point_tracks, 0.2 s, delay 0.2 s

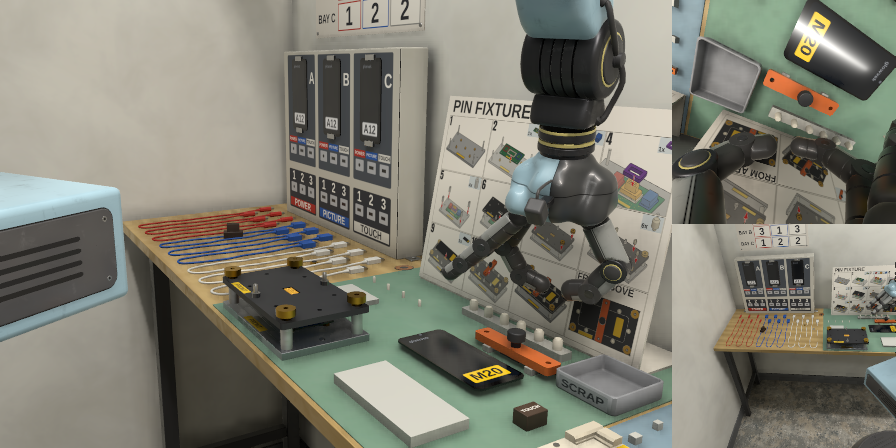R 263 82 795, 6 92 38, -80 -19 58, 14, tips 0 -20 158, 30 124 158, 0 17 160, -30 121 160. Base. Camera 350, 0 -97 -23
0: (560.9, 197.9, 0.749)
1: (568.1, 295.1, 0.785)
2: (540.1, 288.1, 0.805)
3: (0.000, -0.020, 0.158)
4: (0.030, 0.124, 0.158)
5: (0.000, 0.017, 0.160)
6: (-0.030, 0.121, 0.160)
base: (0.000, 0.000, 0.000)

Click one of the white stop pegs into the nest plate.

0: (565.2, 221.8, 0.755)
1: (572.6, 316.2, 0.793)
2: (544.2, 309.7, 0.811)
3: (0.000, -0.021, 0.157)
4: (0.030, 0.126, 0.156)
5: (0.000, 0.018, 0.160)
6: (-0.030, 0.126, 0.156)
